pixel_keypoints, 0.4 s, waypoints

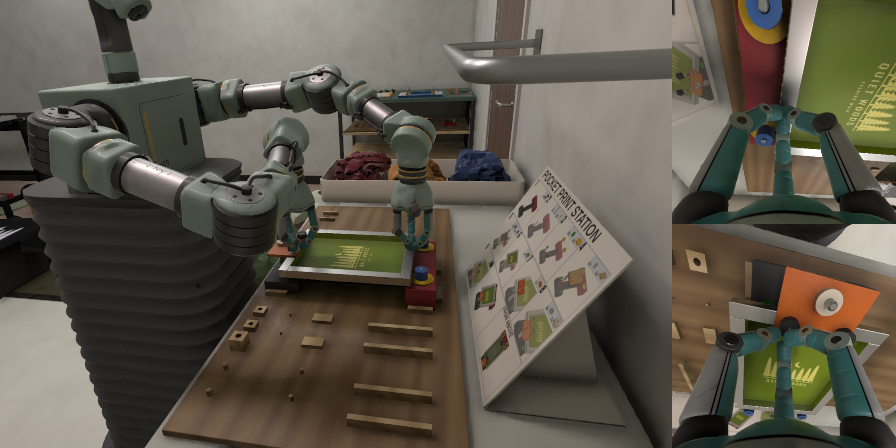R -88 46 959, 6 92 39, 50 -37 78, 6, tips 0 -13 145, 8 4 139, -10 6 145. L 171 45 959, 5 92 39, -91 20 -35, 0, tips 0 4 146, 5 -5 146, -5 -5 146. Base. Camera 521, -6 -92 -39

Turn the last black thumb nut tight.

R455457505463540485457523523t500486502i525516511m487507501 L575455502565534498582527506t500480488i476515481m524515481 B500499500
